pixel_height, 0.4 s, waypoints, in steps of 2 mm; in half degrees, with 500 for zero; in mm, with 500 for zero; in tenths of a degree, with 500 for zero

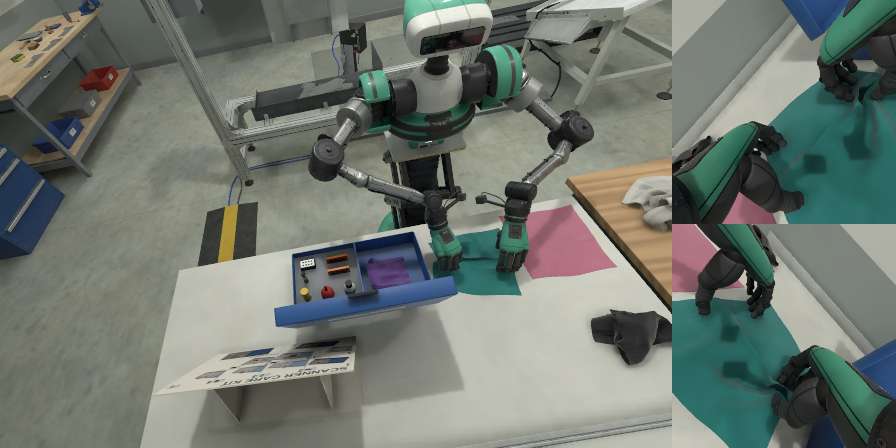R 235 904 523, -1 100 -1, 42 -1 -91, 22, tips 15 29 123, 21 62 124, 4 71 125, -13 64 122, -28 66 109. L 394 904 516, 0 100 0, 22 0 97, 70, tips 15 -4 124, 21 -89 126, 4 -90 125, -13 -90 122, -27 -90 109. Base. Camera 1781, -11 78 61, 99 14 0

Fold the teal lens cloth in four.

R446259436500500500503t500498501i500501501m500499500r500498500l500498500 L498257437500500500500t500500500i500499500m500500501r500500500l500498500 B500500500
